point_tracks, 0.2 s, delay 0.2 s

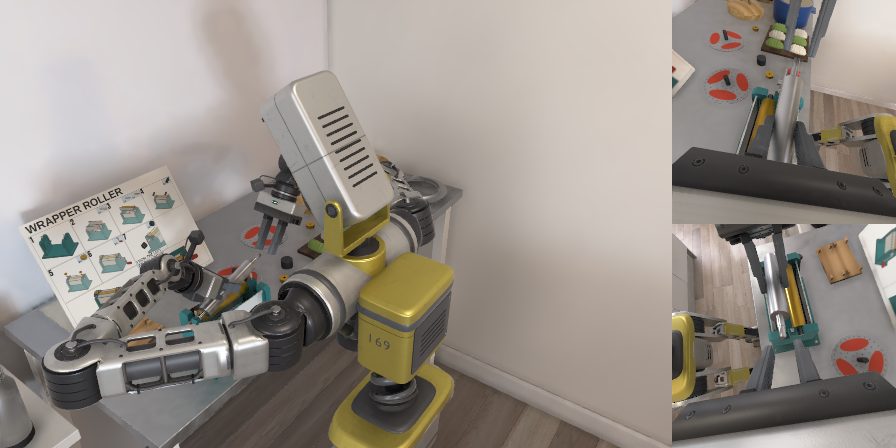R -164 54 1346, -33 94 4, -80 -30 51, 28. L -240 136 1278, 47 20 86, 81 30 -51, 29. Base. Camera 1794, -1 -86 -51
0: (281.9, 197.8, 1.341)
1: (273.2, 249.2, 1.334)
2: (258.1, 242.7, 1.359)
10: (191.2, 277.1, 1.175)
11: (235.8, 287.6, 1.265)
12: (220.1, 279.8, 1.290)
base: (0.000, 0.000, 0.000)

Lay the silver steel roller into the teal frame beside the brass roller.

0: (282.0, 197.7, 1.341)
1: (273.2, 249.2, 1.334)
2: (258.1, 242.7, 1.358)
10: (191.5, 281.4, 1.178)
11: (234.5, 290.5, 1.271)
12: (222.1, 284.4, 1.291)
